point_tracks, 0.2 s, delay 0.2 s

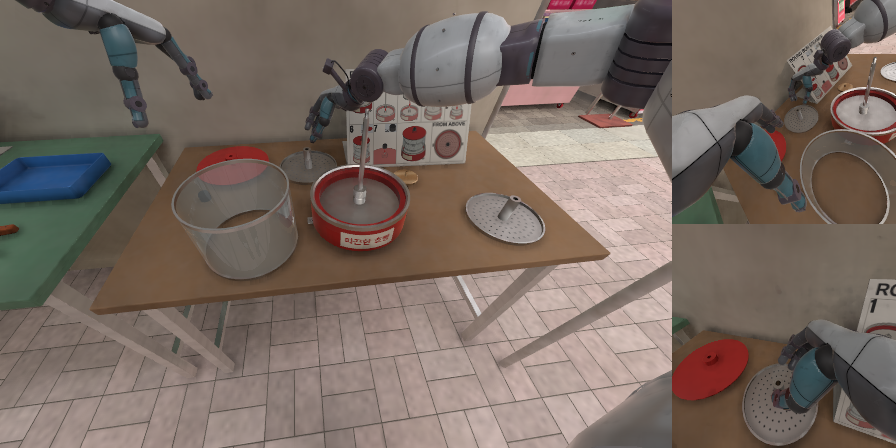R -70 -283 751, -54 64 54, -14 -70 70, 47, tips 21 24 153, 34 91 154, 9 92 154. L -299 -224 451, 16 73 66, -39 66 -64, 119, tips 21 14 152, 30 -130 154, 6 -130 154. Base. Camera 488, 0 -69 -73
0: (333.4, 94.1, 0.686)
1: (313.1, 135.4, 0.728)
2: (311.5, 125.7, 0.774)
3: (0.021, 0.024, 0.153)
4: (0.034, 0.091, 0.154)
5: (0.009, 0.092, 0.154)
10: (125.4, 17.0, 0.371)
11: (138.4, 115.6, 0.406)
12: (200.5, 89.4, 0.495)
13: (0.021, 0.014, 0.152)
14: (0.030, -0.130, 0.154)
15: (0.006, -0.130, 0.154)
base: (0.000, 0.000, 0.000)

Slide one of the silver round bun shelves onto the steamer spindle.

0: (328.5, 100.0, 0.708)
1: (308.8, 139.5, 0.750)
2: (307.4, 129.7, 0.796)
4: (0.034, 0.092, 0.154)
10: (125.2, 16.6, 0.371)
11: (138.3, 115.4, 0.406)
12: (200.5, 89.2, 0.495)
